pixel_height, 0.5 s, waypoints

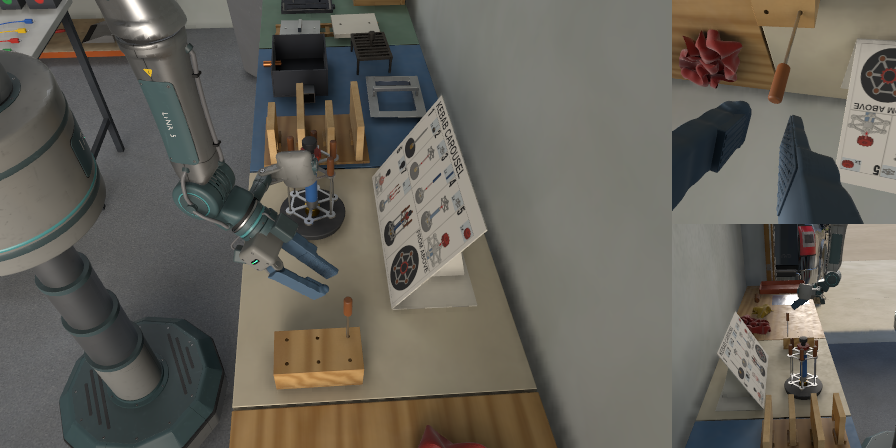R -12 688 486, 75 63 -19, 26 -2 96, 28. Base. Camera 944, 0 75 66, 100 -1 0

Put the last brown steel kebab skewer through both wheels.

R353295207500500499500 B500500500
